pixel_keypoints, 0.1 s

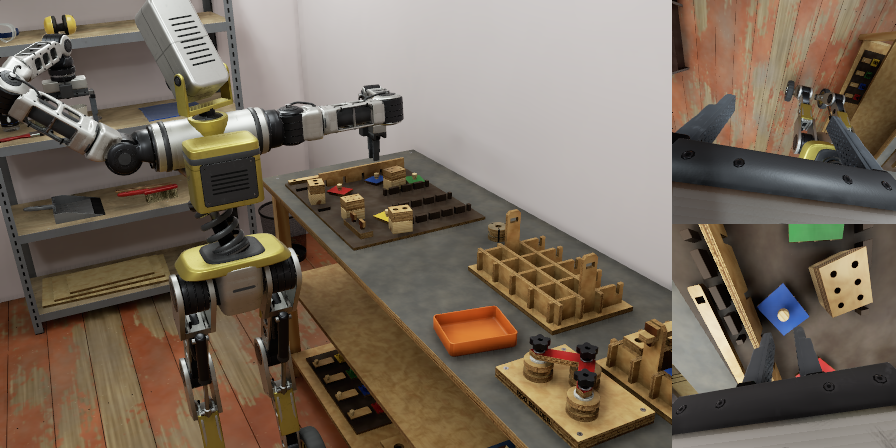R 128 -229 2361, 5 91 40, 36 36 -86, 25. L -723 -279 1934, 5 91 41, 92 -21 34, 110. Base. Camera 1713, -6 -91 -41

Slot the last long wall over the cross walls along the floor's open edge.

R534351506531399506537405506 L229283500
